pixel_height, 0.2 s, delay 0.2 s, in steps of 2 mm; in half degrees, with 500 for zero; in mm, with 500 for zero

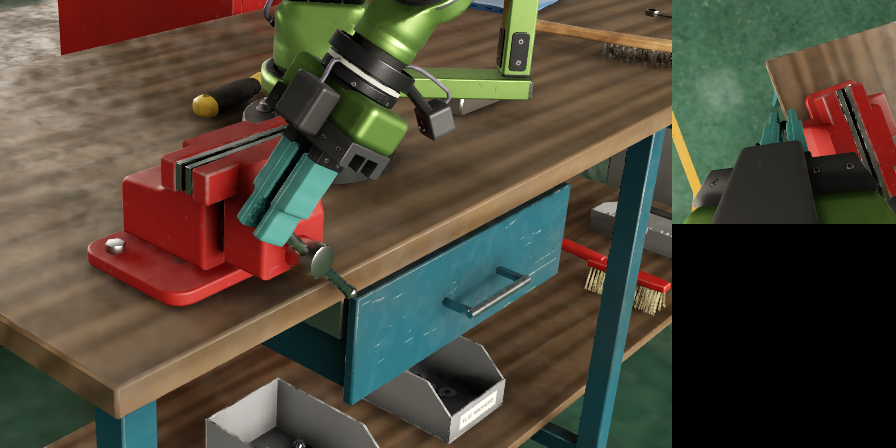R -34 368 775, -51 84 -17, -61 -21 77, 12. Camera 1246, 2 43 90, 100 -5 0

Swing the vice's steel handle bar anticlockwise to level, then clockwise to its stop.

R246276418527489504488
